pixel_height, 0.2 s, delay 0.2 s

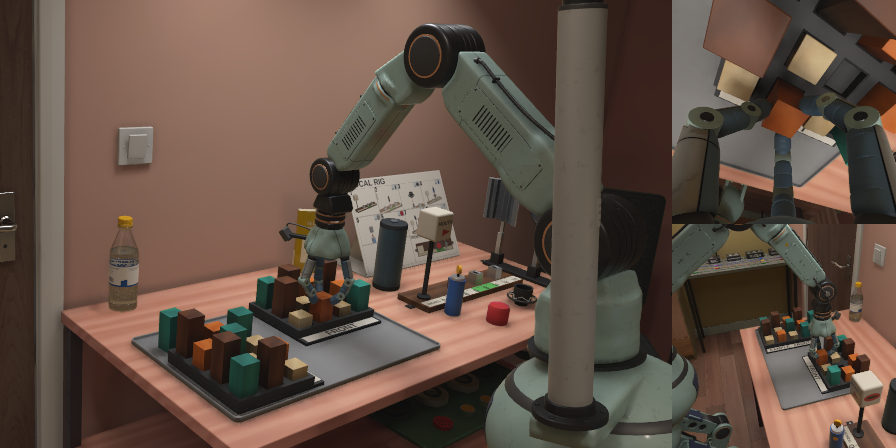R 32 569 1434, 1 100 1, 73 -1 68, 32, tips 0 -22 145, 23 12 146, -22 11 146. Base. Camera 646, 3 28 96, 99 -11 0

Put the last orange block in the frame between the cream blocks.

R321299067500500500485t500509496i483492493m517492493 B500500500
